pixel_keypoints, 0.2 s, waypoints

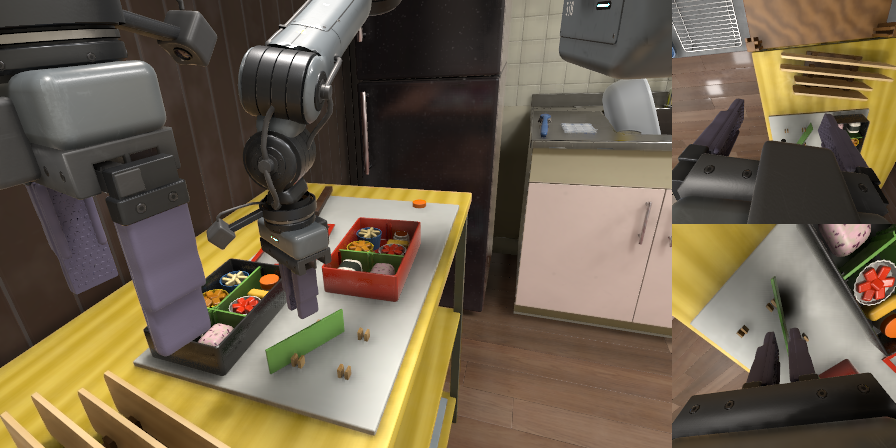R -46 108 582, 9 91 42, -61 -28 74, 16. L -121 39 247, 8 91 41, -78 -20 59, 94. Base. Camera 1279, -8 -91 -41

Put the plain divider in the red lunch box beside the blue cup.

R454498500473625500458608500 L223277501 B500500500
